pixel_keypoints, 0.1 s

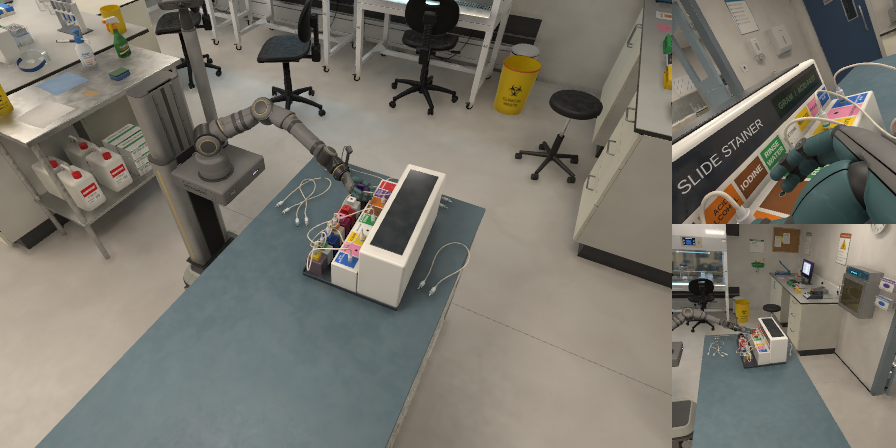R 121 -112 1422, 93 36 7, -23 70 -67, 33, tips 13 17 104, 20 62 105, 6 62 105. Base. Camera 1977, -1 -69 -72

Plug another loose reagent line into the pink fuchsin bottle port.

R501431500533443500531458500t500500500i500500500m500500500 B500500500
